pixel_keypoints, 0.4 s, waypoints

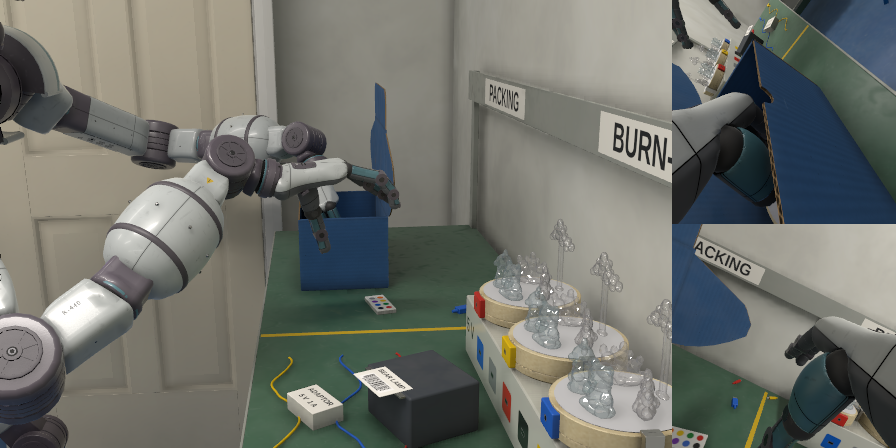R 35 -6 1324, 56 73 40, 81 -58 -9, 119, tips 21 -14 152, 30 130 154, 6 130 154. L 3 40 1717, 37 89 28, -14 -24 96, 13, tips 21 -39 153, 30 -74 154, 6 -72 154. Base. Camera 538, -2 -97 -25

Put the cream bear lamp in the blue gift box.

R465459527447570506519532531t500500500i500500500m500500500 L481454500500523496501526503t501477492i499513495m501511494 B500500500
